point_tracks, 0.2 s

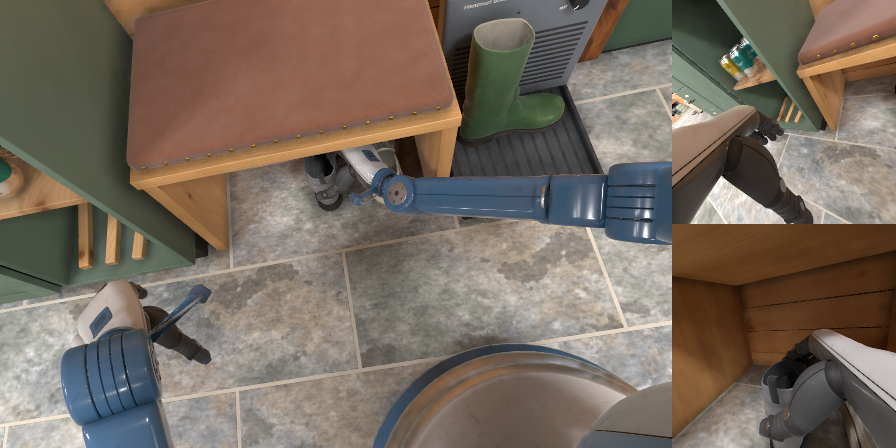R -44 -135 1117, -65 18 74, -17 -98 9, 110, tips 23 3 177, 29 135 180, 5 133 178, -18 132 173, -38 130 154. L -277 166 736, 15 37 92, 79 52 -34, 136, tips 21 15 175, 30 -148 177, 6 -149 178, -18 -150 173, -40 -147 146. Camera 1112, -15 -37 -92
0: (349.6, 154.6, 1.028)
1: (321.9, 194.3, 1.111)
2: (313.0, 143.9, 1.122)
3: (0.023, 0.003, 0.177)
4: (0.029, 0.135, 0.180)
5: (0.005, 0.133, 0.178)
6: (-0.018, 0.132, 0.173)
7: (-0.038, 0.130, 0.154)
10: (123.2, 310.1, 0.626)
11: (198.6, 353.2, 0.709)
12: (135.7, 296.6, 0.762)
13: (0.021, 0.015, 0.175)
14: (0.030, -0.148, 0.177)
15: (0.006, -0.149, 0.178)
16: (-0.018, -0.150, 0.173)
17: (-0.040, -0.147, 0.146)

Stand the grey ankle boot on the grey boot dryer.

0: (358.0, 161.6, 1.000)
1: (329.3, 200.3, 1.082)
2: (318.4, 155.1, 1.092)
3: (0.022, 0.036, 0.176)
4: (0.029, 0.128, 0.182)
5: (0.006, 0.118, 0.177)
6: (-0.018, 0.130, 0.173)
7: (-0.039, 0.134, 0.152)
10: (123.1, 310.3, 0.625)
11: (198.6, 353.4, 0.709)
12: (135.6, 296.8, 0.762)
